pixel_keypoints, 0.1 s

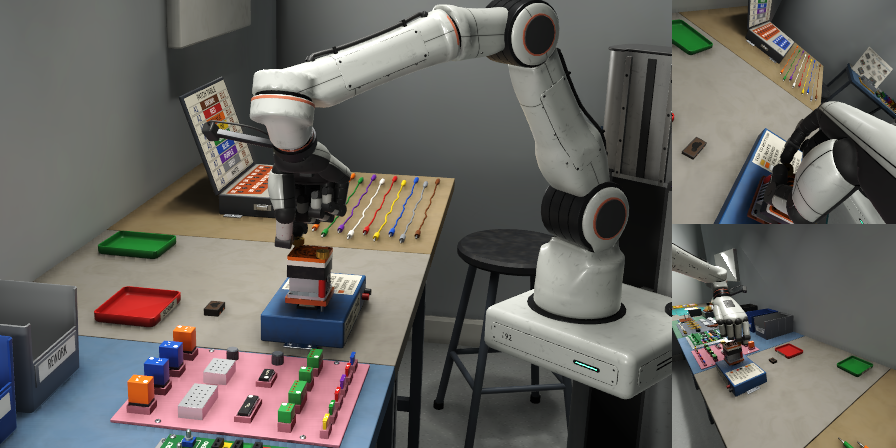R -62 35 1530, -1 96 29, 24 -28 93, 0, tips 32 53 152, 27 82 155, 9 62 91, -14 58 81, -31 59 74. Base. Camera 1434, 1 -96 -29

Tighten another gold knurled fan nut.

R464420499464535495465525504t491487503i498510500m500500509r500499509l501497506 B500500500
